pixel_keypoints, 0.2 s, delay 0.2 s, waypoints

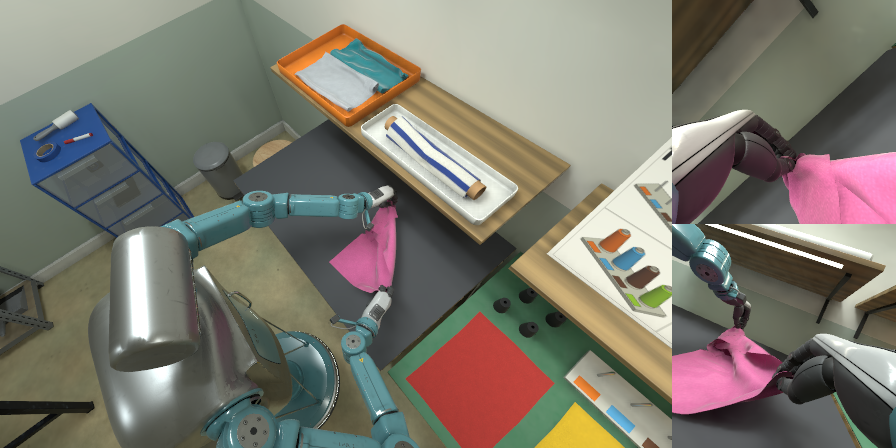R 144 219 1016, 21 -15 97, 62 -74 -25, 0, tips 14 51 120, 22 53 124, 4 58 126. L 204 -78 1167, 44 23 87, -68 72 16, 0, tips 13 -42 123, 22 -53 125, 4 -54 125. Base. Camera 1073, -13 -49 -86

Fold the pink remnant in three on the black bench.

R540623499t505520489i497482491m501489494 L545451502551472503558462502t503513501i498489500m501490500 B500499500
